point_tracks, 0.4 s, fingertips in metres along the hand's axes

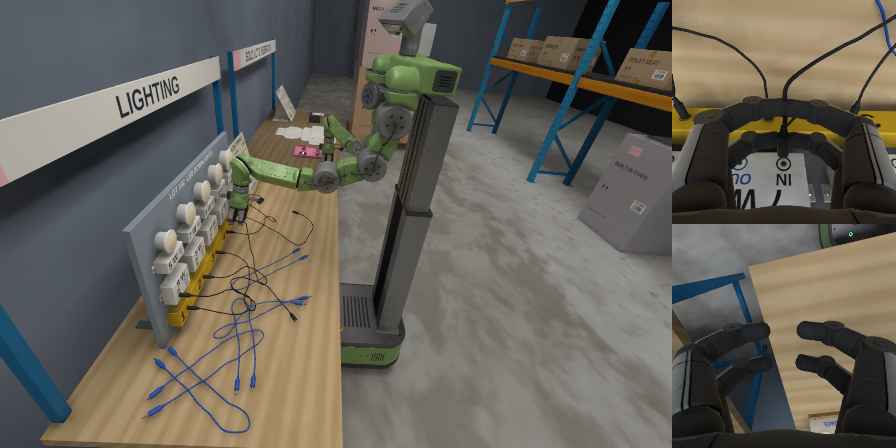R -55 -336 1853, -10 84 53, -16 52 -84, 22, tips 18 -19 131, 18 19 131, -18 19 131, -18 -20 131. L -399 -5 1276, -24 82 52, 0 54 -84, 0, tips 18 6 129, 18 -4 129, -18 -11 129, -18 11 129. Base. Camera 1636, 10 -84 -54
0: (327.5, 146.2, 1.789)
1: (326.4, 164.6, 1.871)
2: (325.0, 167.3, 1.835)
3 thumb: (0.018, -0.019, 0.131)
4 index: (0.018, 0.019, 0.131)
5 middle: (-0.018, 0.019, 0.131)
6 ring: (-0.018, -0.020, 0.131)
10: (239.0, 196.3, 1.213)
11: (236.0, 223.2, 1.268)
12: (237.3, 220.5, 1.284)
13 thumb: (0.018, 0.006, 0.129)
14 index: (0.018, -0.004, 0.129)
15 middle: (-0.018, -0.011, 0.129)
16 ring: (-0.018, 0.011, 0.129)
base: (0.000, 0.000, 0.000)

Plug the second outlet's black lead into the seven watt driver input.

3 thumb: (0.018, -0.020, 0.131)
5 middle: (-0.018, 0.020, 0.131)
6 ring: (-0.018, -0.019, 0.131)
10: (236.9, 196.1, 1.212)
11: (234.0, 223.0, 1.266)
12: (235.3, 220.4, 1.283)
13 thumb: (0.019, -0.007, 0.120)
14 index: (0.018, 0.015, 0.115)
15 middle: (-0.018, 0.010, 0.115)
16 ring: (-0.018, -0.010, 0.115)
